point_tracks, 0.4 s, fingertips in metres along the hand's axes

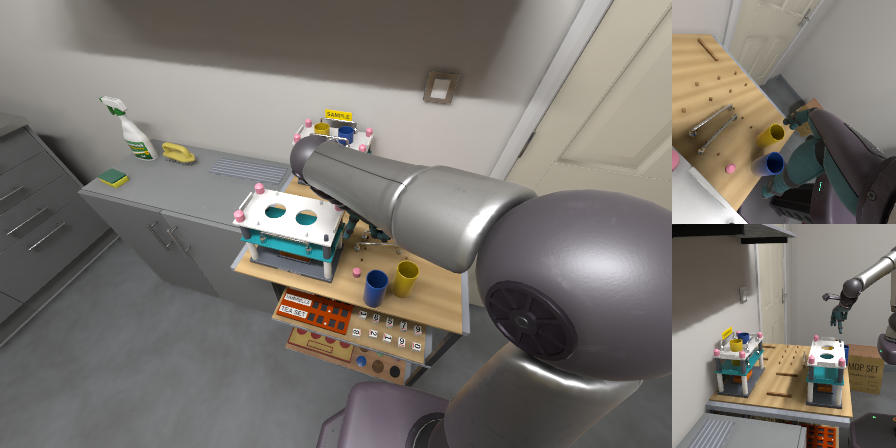R 82 22 589, 2 66 75, 100 -2 -1, 96, tips 15 -11 123, 24 105 124, 6 106 126, -10 40 66, -22 39 59. Base. Camera 1517, 0 -66 -75
0: (377.4, 192.5, 0.499)
1: (345.8, 233.4, 0.589)
2: (398.1, 232.6, 0.588)
3 thumb: (0.015, -0.011, 0.123)
4 index: (0.024, 0.105, 0.124)
5 middle: (0.006, 0.106, 0.126)
6 ring: (-0.010, 0.040, 0.066)
7 little: (-0.022, 0.039, 0.059)
base: (0.000, 0.000, 0.000)

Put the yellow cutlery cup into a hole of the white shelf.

0: (422.6, 218.4, 0.521)
1: (385.3, 249.0, 0.620)
2: (436.7, 259.0, 0.600)
3 thumb: (0.015, -0.011, 0.124)
7 little: (-0.021, 0.039, 0.060)
